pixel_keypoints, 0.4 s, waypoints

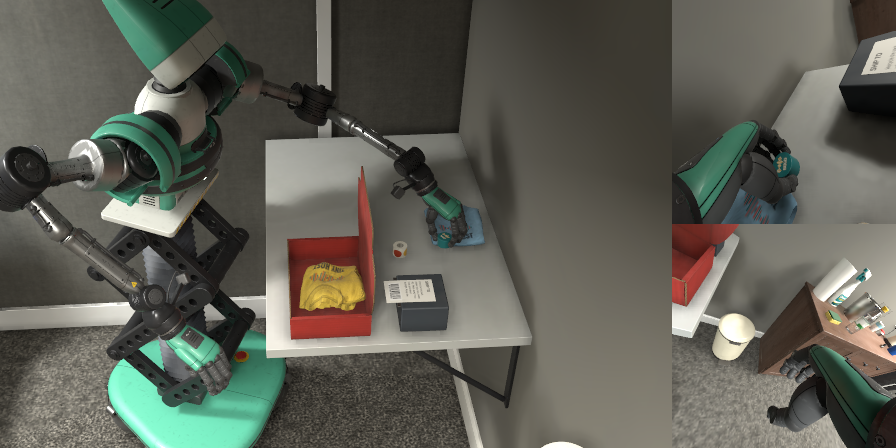R -265 314 1712, 0 79 61, 93 23 -29, 50, tips 15 14 125, 21 79 125, 4 79 125, -13 80 121, -28 82 109. L 276 38 2116, 6 81 58, -86 -26 45, 30, tips 15 -24 124, 21 -68 126, 4 -69 125, -13 -63 122, -28 -65 110. Base. Camera 1381, 0 -79 -61

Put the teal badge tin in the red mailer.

R366664500356717501388733499t500500500m500500500l500500500 L570406531565461529574469529t501485496i499510498m500505499r500500500l500500500 B500500500
